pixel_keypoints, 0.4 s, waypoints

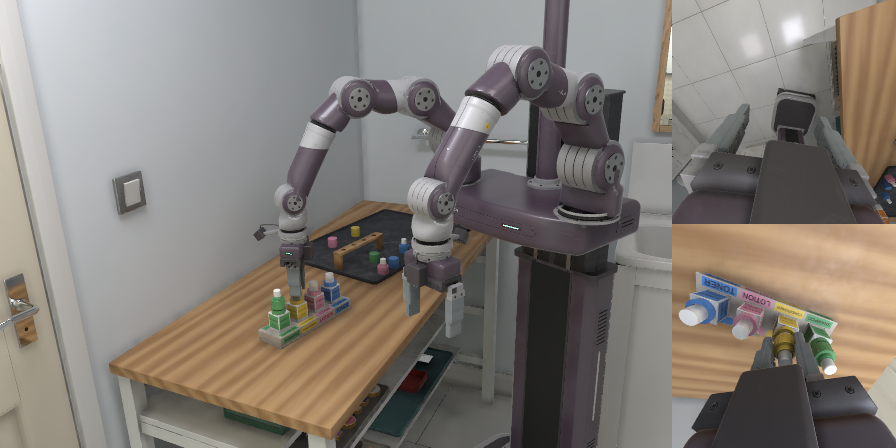R -94 154 1517, 5 95 32, -17 33 -93, 31. L 173 169 1120, 5 94 32, -58 -24 78, 94. Base. Camera 742, -5 -94 -32

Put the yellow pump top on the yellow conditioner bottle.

R456526500467592491453599507 L594546500573623500618656500
